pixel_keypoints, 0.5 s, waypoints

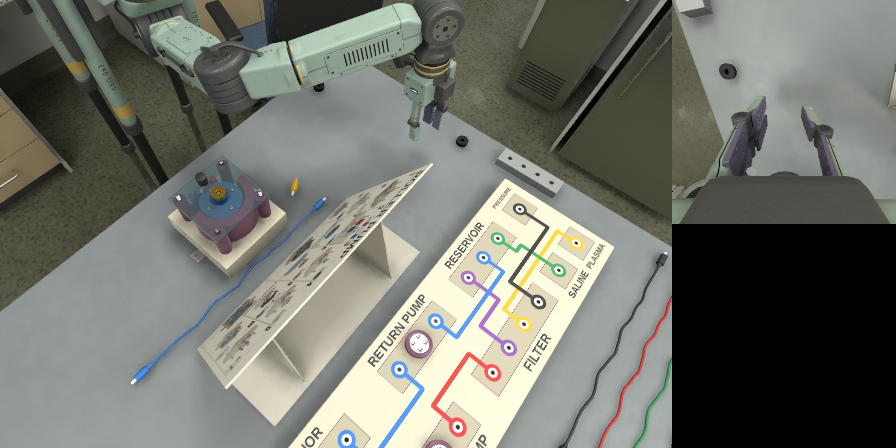R 185 -207 893, 8 52 85, -74 60 -29, 45. Base. Camera 783, 3 -47 -88

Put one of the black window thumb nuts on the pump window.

R636284565632336560623365552 B500500500
